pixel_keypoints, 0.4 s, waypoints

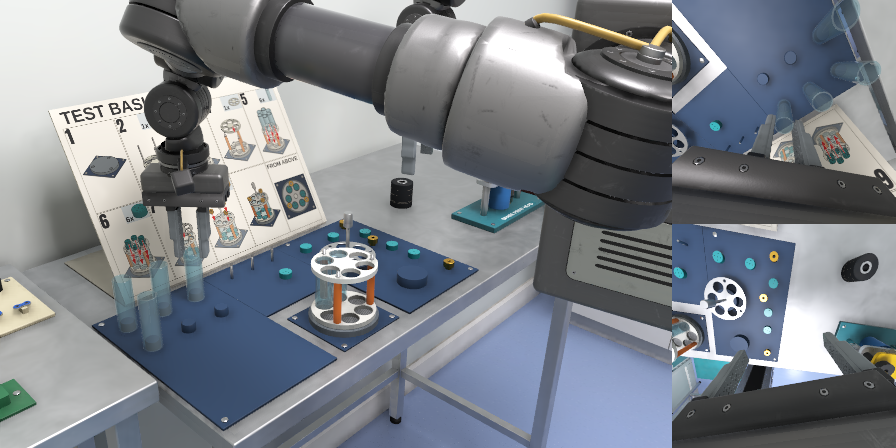R 136 -112 1086, -1 91 41, 37 -38 85, 104. L -207 34 941, -1 91 42, -100 -2 3, 25. Base. Camera 492, 1 -91 -42

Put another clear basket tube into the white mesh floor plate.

L366342454358468457387469457 B500500500
